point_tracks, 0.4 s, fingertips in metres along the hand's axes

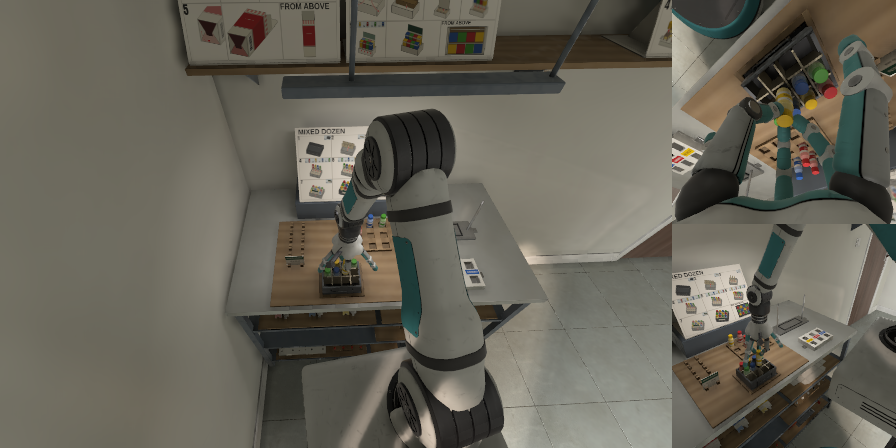R 35 130 966, -1 62 78, -5 -78 62, 17, tips 0 -14 147, 89 -29 145, 10 14 147, -10 14 147, -97 -31 142. Base. Camera 961, 0 -64 -76
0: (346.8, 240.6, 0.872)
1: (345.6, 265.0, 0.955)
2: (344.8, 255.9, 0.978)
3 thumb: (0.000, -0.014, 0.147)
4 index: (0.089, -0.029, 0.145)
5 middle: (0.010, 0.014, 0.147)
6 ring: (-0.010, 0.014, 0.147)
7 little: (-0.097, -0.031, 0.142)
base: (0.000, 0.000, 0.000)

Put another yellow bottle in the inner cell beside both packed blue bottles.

0: (346.5, 247.2, 0.899)
1: (345.2, 268.5, 0.986)
2: (344.8, 263.2, 1.000)
3 thumb: (0.000, -0.006, 0.142)
4 index: (0.090, -0.029, 0.145)
5 middle: (0.005, 0.006, 0.143)
6 ring: (-0.004, 0.008, 0.143)
7 little: (-0.096, -0.031, 0.142)
